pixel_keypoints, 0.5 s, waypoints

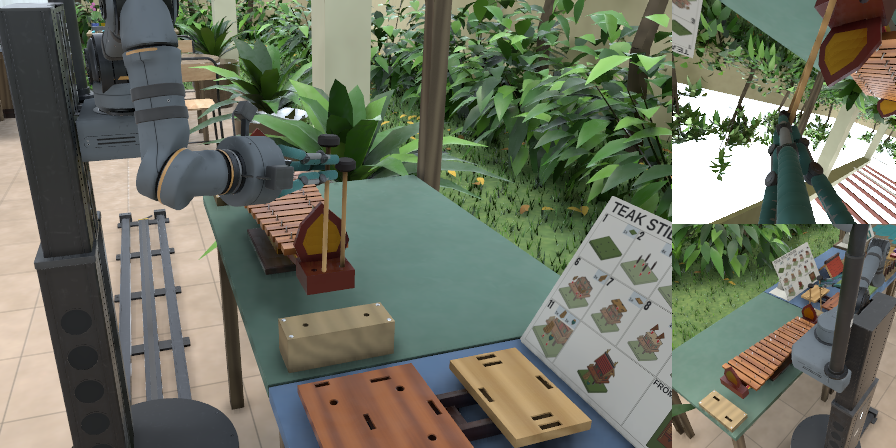R -14 -95 1000, 67 -11 73, -44 74 51, 13. Base. Camera 614, 0 -93 -38

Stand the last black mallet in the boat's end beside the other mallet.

R421434537478407531471425530 B500500500
